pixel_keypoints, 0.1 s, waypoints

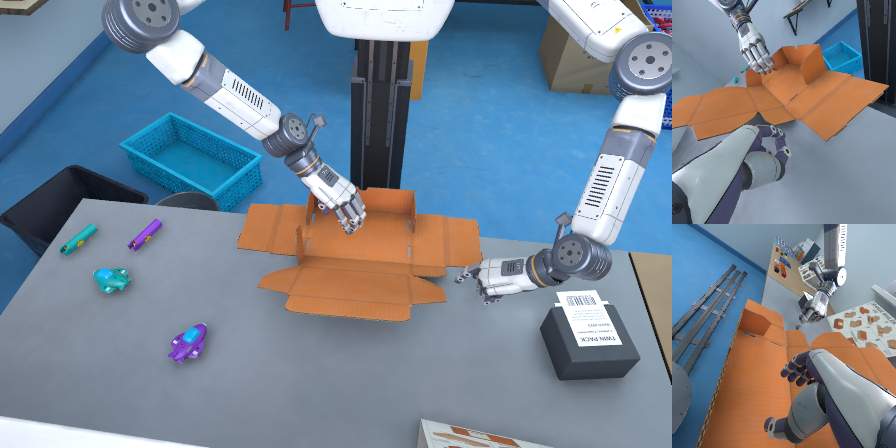R 11 -19 1075, 7 68 73, 87 31 -38, 61, tips 15 9 124, 21 85 125, 4 85 125, -13 85 121, -28 89 109. L 309 140 992, -2 61 79, 96 23 -16, 0, tips 33 -78 95, 29 -109 122, 5 -40 64, -10 -38 58, -22 -38 55. Base. Camera 1608, -1 -68 -74

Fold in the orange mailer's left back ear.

R506452541489499536524517540t500499500i500501500m500500500r500501500l500500500 L667551500655602499645598499t500500500i499499499m500500501r500500500l500500500 B500500500
